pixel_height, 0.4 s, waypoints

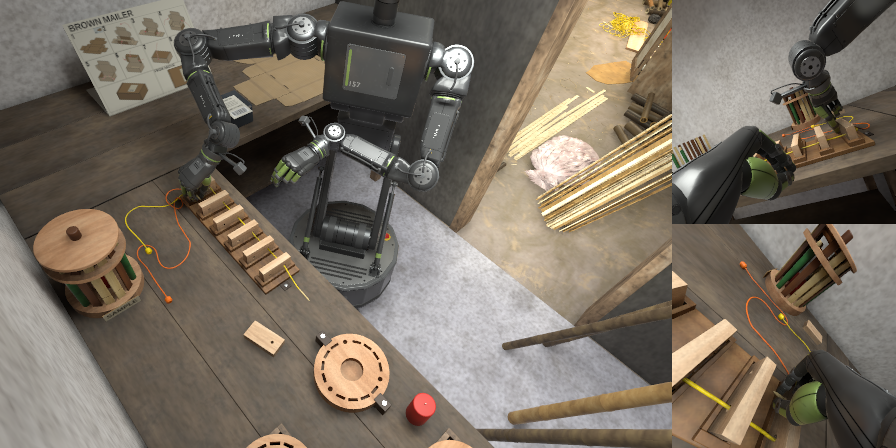R -320 963 854, -11 99 13, -74 1 -68, 0, tips 15 37 125, 16 56 126, 6 44 74, -10 40 66, -21 39 59. L -93 925 902, -56 77 -30, 43 58 69, 0, tips 16 -41 124, 24 -50 125, 6 -50 125, -10 -41 60, -22 -40 55. Base. Camera 1001, 7 77 63, 100 -9 0

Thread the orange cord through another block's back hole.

R197196039499500499501t500503499i501495500m500500499r500500499l500500500 L276180076t500498499i500502499m500501499l500500500 B500500500
